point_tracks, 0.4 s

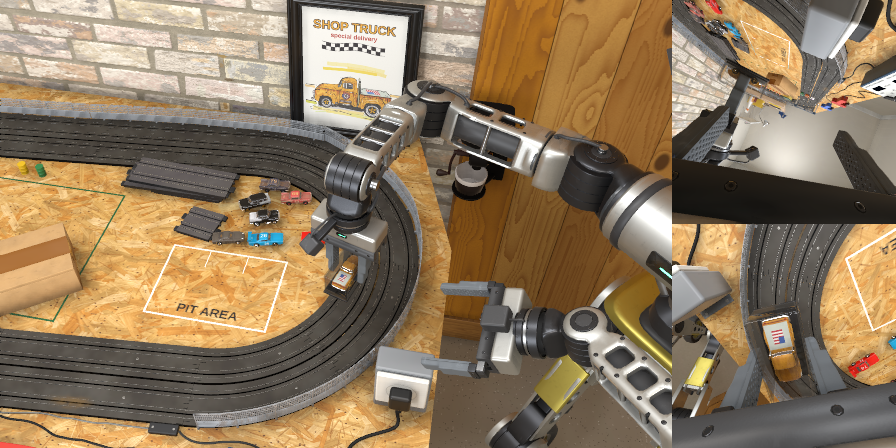R 20 73 1141, 0 67 74, -88 -35 32, 43. L 153 148 1010, -84 1 55, -30 83 -47, 110. Camera 1083, 0 -67 -74
0: (348.1, 218.0, 1.052)
1: (364.2, 274.6, 1.131)
2: (330.3, 260.2, 1.151)
10: (520.7, 330.4, 0.944)
11: (429.3, 365.4, 0.979)
12: (449.8, 285.5, 1.041)

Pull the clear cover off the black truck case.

0: (367.7, 222.2, 0.997)
1: (380.5, 281.2, 1.076)
2: (350.5, 266.2, 1.096)
10: (508.3, 337.6, 0.961)
11: (412.1, 354.6, 0.989)
12: (444.6, 282.0, 1.052)
